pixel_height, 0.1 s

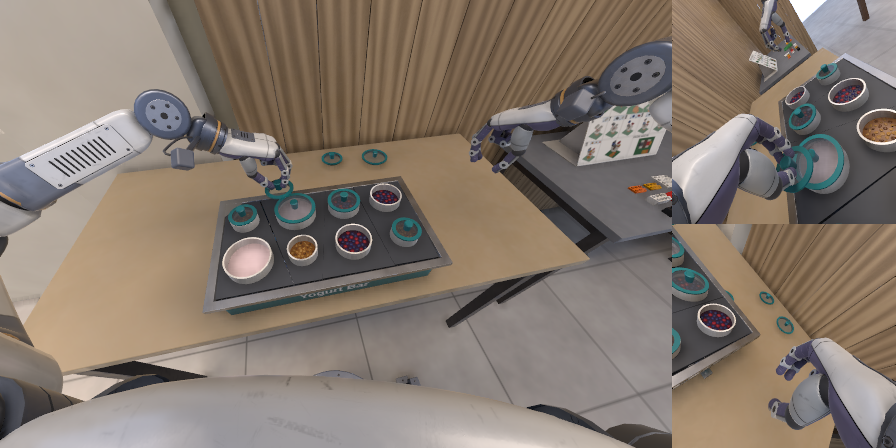R 332 297 414, -1 100 0, -52 0 85, 33, tips 15 23 124, 23 71 125, 6 71 125, -10 40 66, -21 39 59. L -134 339 392, 19 98 7, -93 21 -31, 10, tips 15 -33 123, 23 -58 125, 5 -59 125, -10 -42 56, -22 -41 51. Base. Camera 534, 0 78 62, 100 0 0

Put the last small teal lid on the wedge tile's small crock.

R486160237t500500500i500500500m500500500l500500500 L282193202499520499490t501484494i499508497m500508497r500500500l501500501 B500500500
